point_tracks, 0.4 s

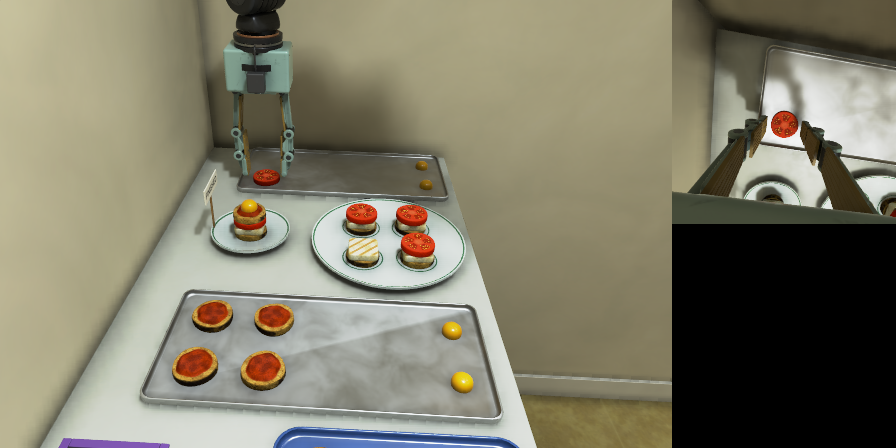R -149 -129 1050, -3 83 55, 100 3 0, 67. Camera 521, 3 -83 -55
0: (261.1, 106.8, 0.984)
1: (243.6, 161.0, 1.050)
2: (284.7, 162.3, 1.050)

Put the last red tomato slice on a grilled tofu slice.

0: (262.4, 114.0, 0.992)
1: (244.6, 167.1, 1.058)
2: (285.4, 168.6, 1.059)
